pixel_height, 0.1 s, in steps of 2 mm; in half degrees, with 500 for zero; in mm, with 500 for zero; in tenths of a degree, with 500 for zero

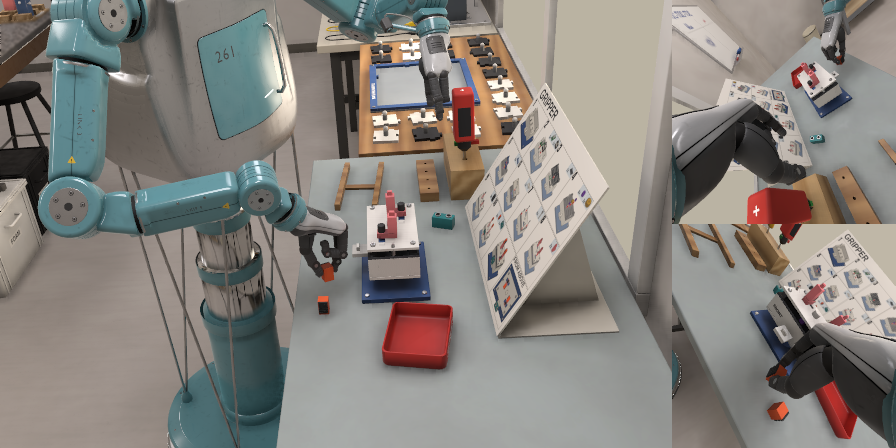R -79 741 1106, 1 100 0, 92 0 38, 5, tips 15 31 124, 16 58 125, 7 44 65. L 146 580 1407, 0 100 0, -14 0 99, 37, tips 15 -11 124, 15 -82 126, 6 -44 75. Base. Camera 1599, -4 51 86, 100 9 0

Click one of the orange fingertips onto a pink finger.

R330244451498512498495t503526490i505474488m500501498 L434106509500500500501t500500500i500500500m500500500 B500500500
